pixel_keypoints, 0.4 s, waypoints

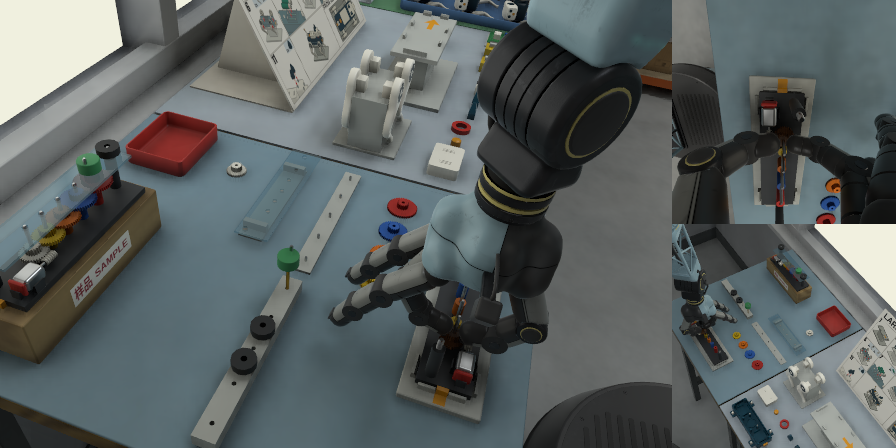R 121 111 594, -12 73 67, -94 -30 16, 6, tips 0 -17 158, 30 113 166, 0 13 160, -30 115 165. Camera 502, 8 -75 -66

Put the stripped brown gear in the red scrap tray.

R659498460632636466612625465t500502499i500497502m500496498r500495502
